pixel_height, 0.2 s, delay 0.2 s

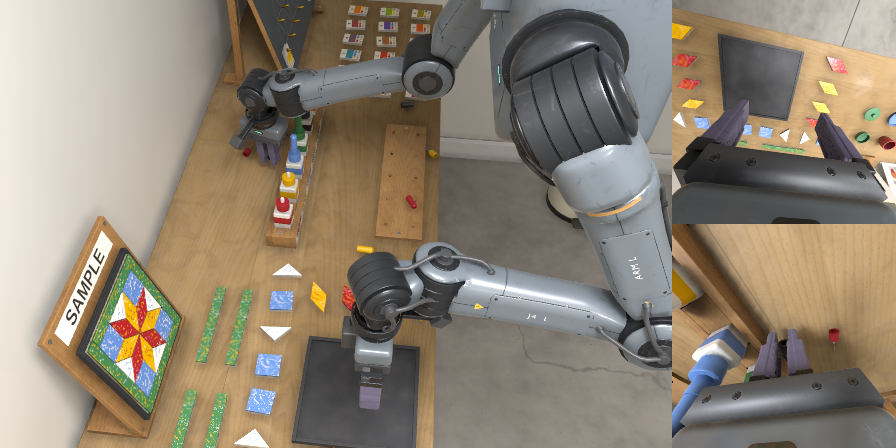R -148 1074 1180, 5 99 11, -92 0 39, 15. L 58 910 529, 0 100 0, -11 0 -99, 94. Base. Camera 1119, 0 74 67, 100 0 0

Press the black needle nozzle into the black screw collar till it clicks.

R266169027500457500485 L371369209 B500500500
